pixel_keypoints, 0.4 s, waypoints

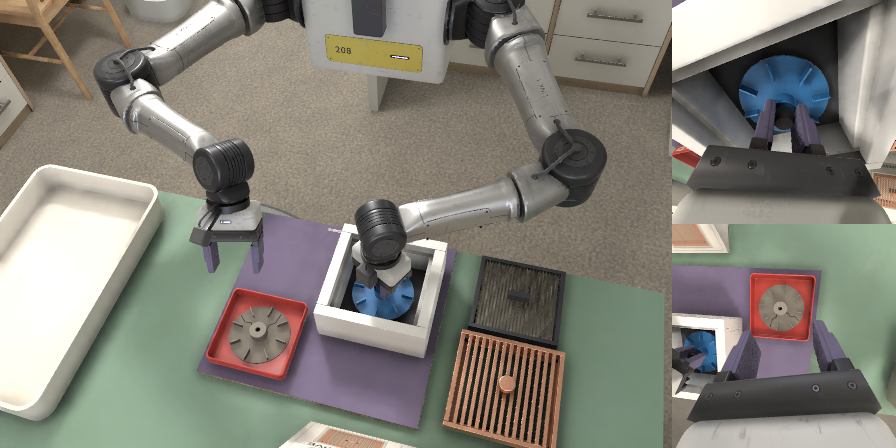R -169 64 1051, 4 91 41, -99 0 10, 66. L 85 109 1140, 8 58 81, 70 55 -46, 23. Base. Camera 1062, -8 -58 -81

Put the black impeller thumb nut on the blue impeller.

R391457500 L545533501556600499536575503 B500500500
